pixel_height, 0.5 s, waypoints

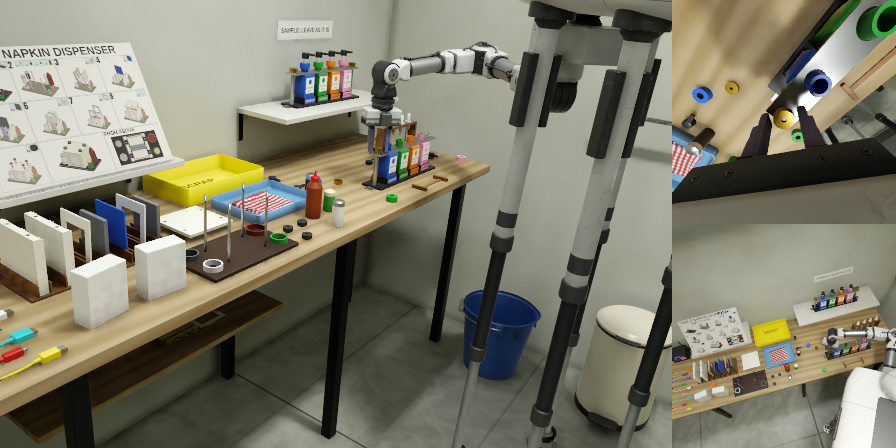R 163 456 1760, 0 100 0, 95 0 30, 37. Base. Camera 581, 3 38 93, 100 -8 0

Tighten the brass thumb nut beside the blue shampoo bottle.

R377147125500372501500 B500500500
